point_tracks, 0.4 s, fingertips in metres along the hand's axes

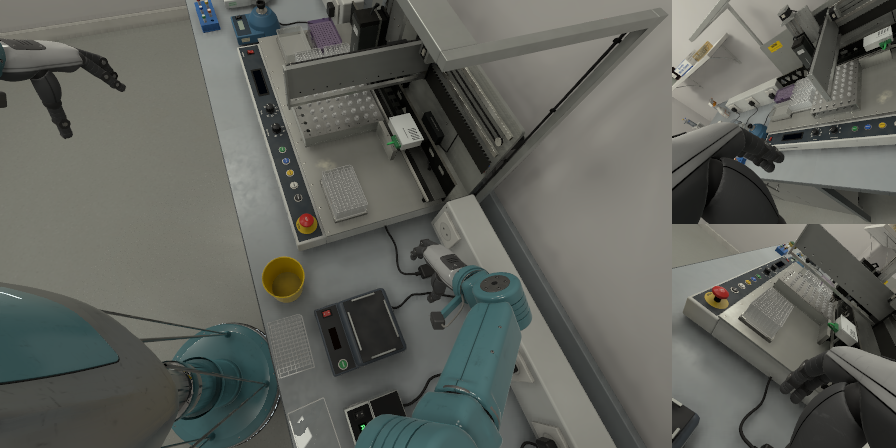R 189 111 691, -9 44 89, -22 -88 41, 80, tips 15 -1 125, 21 94 125, 4 94 125. L -408 -196 539, -5 40 91, -44 81 -38, 96, tips 15 12 123, 21 -106 124, 4 -106 125. Camera 856, 5 -40 -91
0: (445.5, 255.3, 0.584)
1: (431.3, 297.9, 0.671)
2: (415.5, 253.4, 0.712)
3 thumb: (0.015, -0.001, 0.125)
4 index: (0.021, 0.094, 0.125)
5 middle: (0.004, 0.094, 0.125)
10: (33.1, 39.4, 0.429)
11: (64.3, 129.9, 0.517)
12: (115.2, 83.1, 0.561)
13 thumb: (0.015, 0.012, 0.123)
14 index: (0.021, -0.106, 0.124)
15 middle: (0.004, -0.106, 0.125)

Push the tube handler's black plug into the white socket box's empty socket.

0: (445.5, 255.3, 0.584)
1: (431.3, 297.9, 0.671)
2: (415.6, 253.3, 0.712)
3 thumb: (0.016, -0.001, 0.125)
4 index: (0.022, 0.094, 0.125)
5 middle: (0.004, 0.095, 0.125)
10: (39.5, 46.3, 0.439)
11: (69.0, 134.0, 0.527)
12: (118.6, 87.7, 0.571)
